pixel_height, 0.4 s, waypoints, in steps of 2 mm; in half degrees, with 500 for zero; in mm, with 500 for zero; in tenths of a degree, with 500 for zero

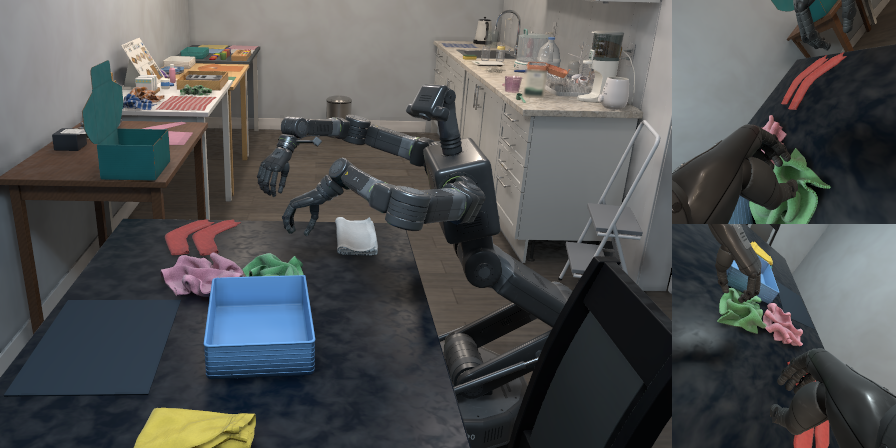R -177 711 2064, -8 100 -4, -49 -7 -87, 29, tips 15 25 124, 21 69 125, 4 69 125, -12 69 122, -28 71 109. L -88 744 1817, -15 98 -11, 96 12 -24, 27, tips 15 -26 124, 21 -68 125, 4 -68 125, -12 -69 121, -28 -71 110. Base. Camera 1632, 1 37 93, 100 -2 0

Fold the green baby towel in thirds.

R276190461500500500501t500501500r500500500l500500500 L301245418477550507499t500499500i500501500m500501500r500500500l500501500 B500500500
